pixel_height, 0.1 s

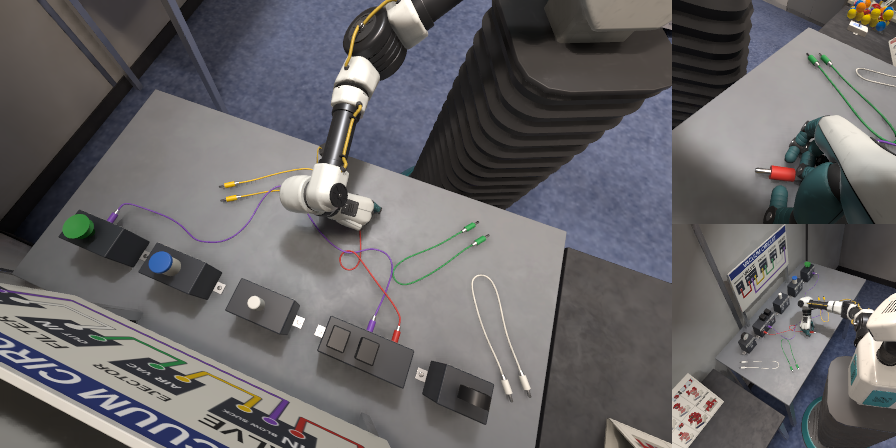R 59 722 315, 9 94 33, 97 0 -26, 16, tips 17 25 106, 18 68 108, 6 44 74, -10 40 66, -21 39 60. Base. Camera 718, 0 94 35, 100 0 0

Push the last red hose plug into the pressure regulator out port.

R357207000500500500499t500502500i499497500m500500500r500500500l500500499 B500500500
